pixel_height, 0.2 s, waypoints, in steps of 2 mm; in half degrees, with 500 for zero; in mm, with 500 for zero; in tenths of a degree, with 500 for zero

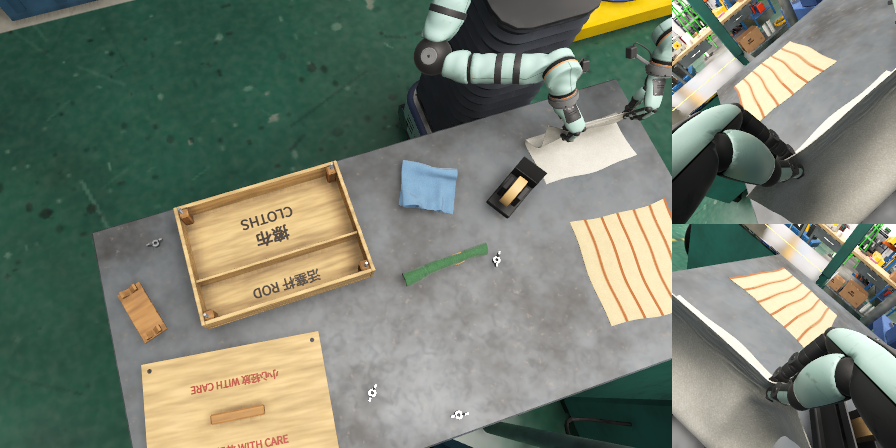R 592 1134 613, 19 98 10, 41 2 -91, 0, tips 12 36 105, 17 43 106, 2 40 106. L 754 1134 666, -22 98 -3, -20 -1 98, 0, tips 13 -34 105, 17 -43 106, 3 -39 106. Base. Camera 2091, 1 95 31, 100 -1 0

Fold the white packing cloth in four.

R567135477501500500500t502518492i499486494m502493496 L628116477501500500500t502480493i499515494m501506497 B501500500
